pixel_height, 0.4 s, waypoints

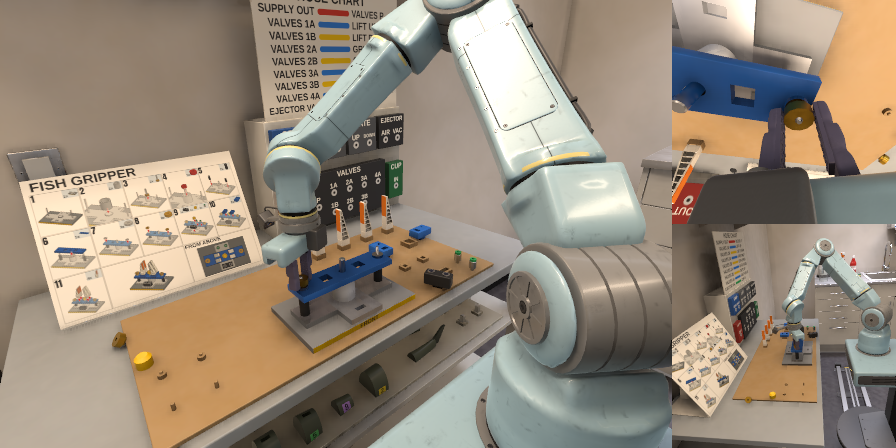R -72 306 536, 0 100 0, -49 0 -87, 25. Base. Camera 410, -2 37 93, 100 6 0

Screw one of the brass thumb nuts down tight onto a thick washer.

R307276103500584499491
